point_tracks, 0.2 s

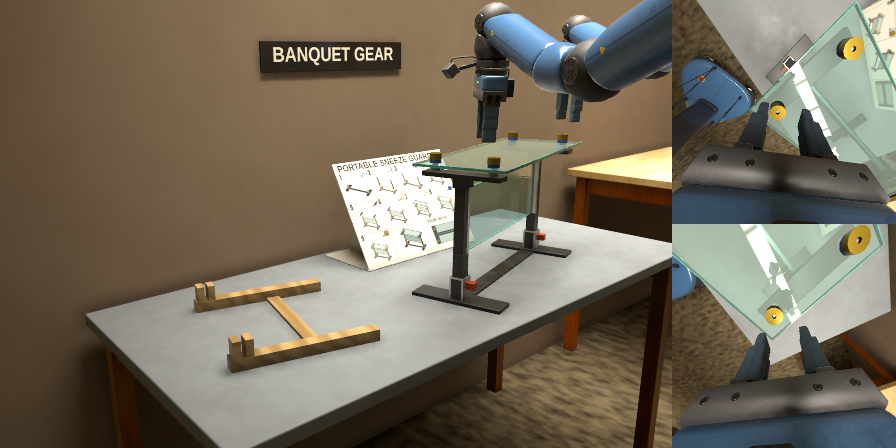R 632 -294 1647, 1 95 32, -37 -30 88, 42. L 315 -187 1267, 0 95 31, 2 -31 95, 41. Base. Camera 532, -2 -97 -25
0: (572.2, 69.9, 1.608)
1: (575.0, 116.9, 1.620)
2: (559.0, 113.7, 1.674)
10: (489.8, 74.8, 1.230)
11: (482.1, 131.2, 1.296)
12: (488.4, 136.1, 1.238)
base: (0.000, 0.000, 0.000)

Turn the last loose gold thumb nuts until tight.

0: (580.0, 58.5, 1.607)
1: (580.3, 105.8, 1.630)
2: (565.1, 101.0, 1.683)
10: (479.6, 60.2, 1.217)
11: (469.4, 115.5, 1.293)
12: (476.0, 122.5, 1.237)
